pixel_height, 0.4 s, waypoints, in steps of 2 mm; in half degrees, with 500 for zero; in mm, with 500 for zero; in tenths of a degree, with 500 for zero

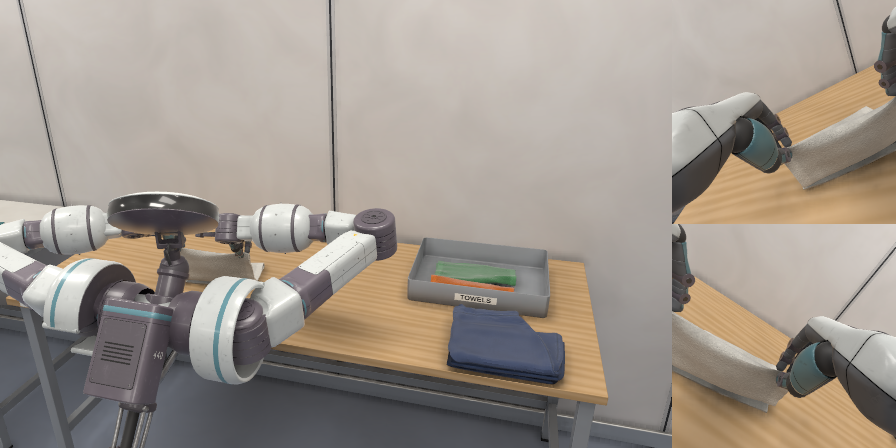R -335 859 1775, -1 94 35, 15 -35 93, 2, tips 22 48 152, 30 70 154, 6 70 154. L -558 852 1812, 13 93 34, -15 36 -92, 0, tips 23 -49 151, 30 -70 154, 6 -70 154. Base. Camera 1799, -1 40 92, 100 2 0

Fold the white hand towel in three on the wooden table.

R242252464502500500498t500508497i499492497m500497499 L179247468498502500499t500491497i500508497m500504498 B500500500
